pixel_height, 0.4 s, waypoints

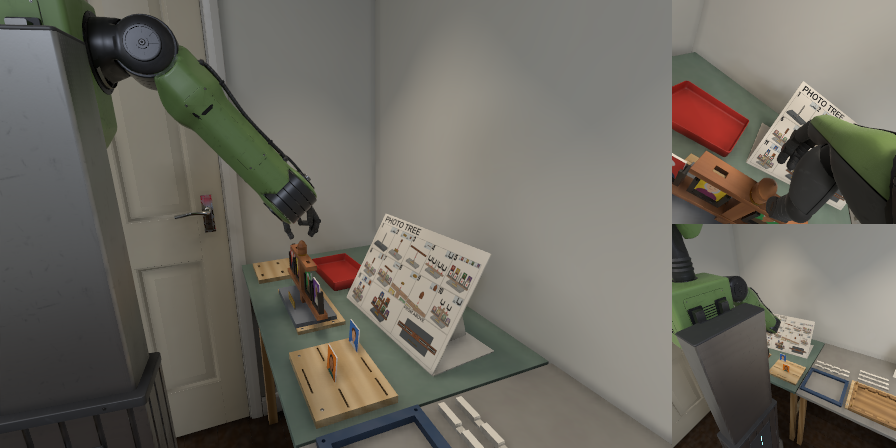R -113 315 1004, 6 100 -6, 96 -4 28, 42, tips 15 18 124, 23 75 125, 6 76 125, -10 40 66. Base. Camera 558, -1 28 96, 100 3 0

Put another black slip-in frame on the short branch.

R299221279503499496499t499500500i500500500m500499500r500500499 B500500500
